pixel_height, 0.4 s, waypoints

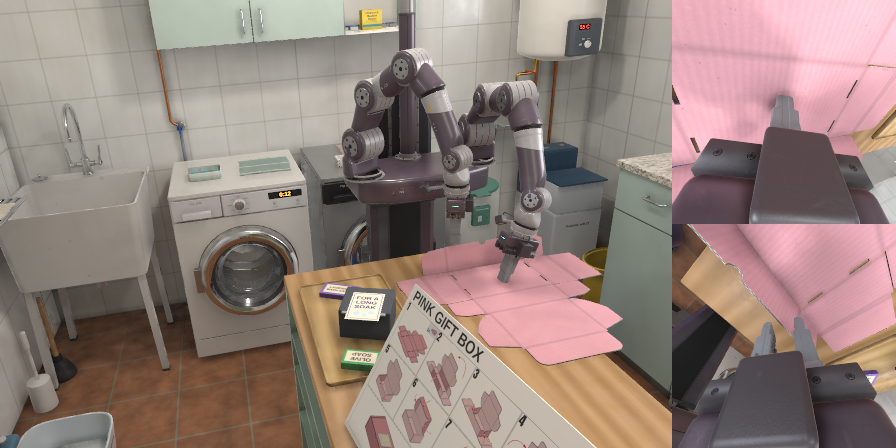R 296 643 1373, 1 100 -1, -23 0 -97, 27. L 410 730 1284, -33 94 -8, -92 -34 -21, 0. Base. Camera 746, -2 39 92, 100 6 0

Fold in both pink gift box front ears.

R447233110500596500504 L504258069501500500522
